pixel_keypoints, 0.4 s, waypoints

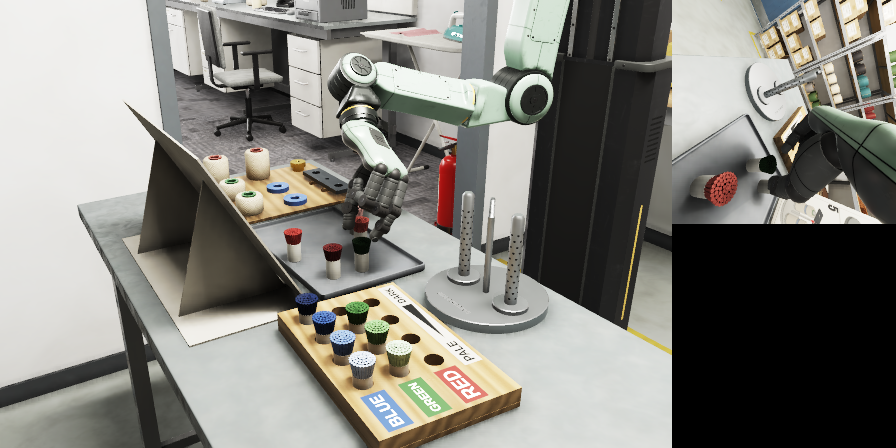R 45 2 1054, -33 94 6, 63 26 -73, 27, tips 19 25 149, 20 88 150, 8 53 89, -13 48 79. Camera 504, -2 -92 -40

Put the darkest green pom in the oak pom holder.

R550399501518499500535509503t500501500i499499500m500500500r500500499
